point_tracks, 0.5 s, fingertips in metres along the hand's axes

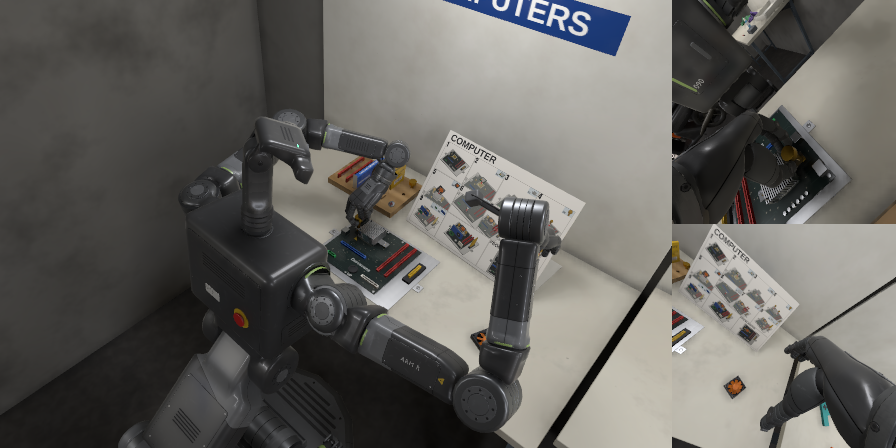R 362 75 1049, -1 72 69, 69 -50 53, 96, tips 15 -12 123, 21 106 124, 4 106 125, -13 107 122, -28 104 102. L 71 -19 1529, -1 72 69, 83 -38 41, 22, tips 15 -29 124, 24 -66 125, 6 -66 125, -10 -43 56, -22 -42 51. Base. Camera 1110, 1 -72 -69
0: (533.4, 216.5, 0.966)
1: (501.9, 276.6, 1.018)
2: (531.4, 245.5, 1.080)
3 thumb: (0.015, -0.012, 0.123)
4 index: (0.021, 0.106, 0.124)
5 middle: (0.004, 0.106, 0.125)
6 ring: (-0.013, 0.107, 0.122)
7 little: (-0.028, 0.104, 0.102)
10: (361.1, 184.6, 1.446)
11: (365.1, 213.8, 1.538)
12: (353.4, 219.2, 1.521)
13 thumb: (0.015, -0.029, 0.124)
14 index: (0.024, -0.066, 0.125)
15 middle: (0.006, -0.066, 0.125)
16 ring: (-0.010, -0.043, 0.056)
17 little: (-0.022, -0.042, 0.051)
base: (0.000, 0.000, 0.000)

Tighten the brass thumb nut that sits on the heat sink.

0: (532.5, 215.8, 0.966)
1: (501.2, 276.0, 1.019)
2: (530.8, 244.9, 1.080)
10: (360.9, 184.4, 1.446)
11: (357.8, 210.0, 1.549)
12: (359.8, 222.8, 1.510)
13 thumb: (0.015, -0.022, 0.124)
14 index: (0.024, -0.071, 0.125)
15 middle: (0.006, -0.071, 0.125)
16 ring: (-0.010, -0.041, 0.061)
17 little: (-0.021, -0.040, 0.055)
